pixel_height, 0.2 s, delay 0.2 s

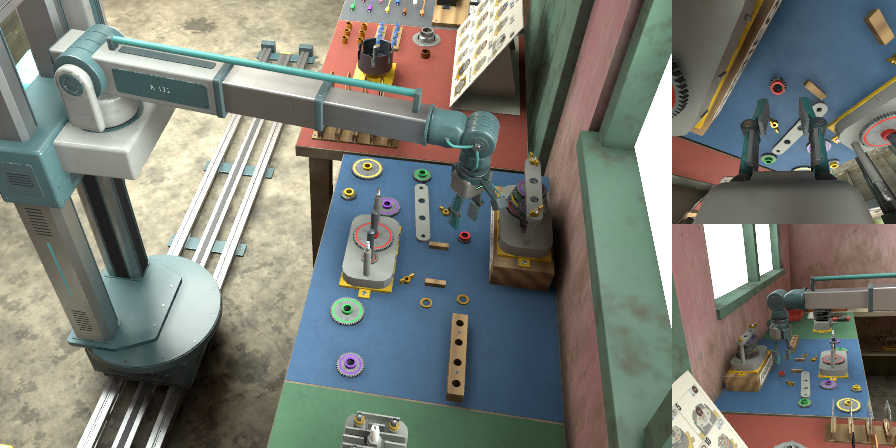R 278 1059 1056, 0 100 0, -86 0 -51, 39. Camera 1134, 0 72 70, 100 0 0

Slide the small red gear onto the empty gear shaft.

R466222056500500499500
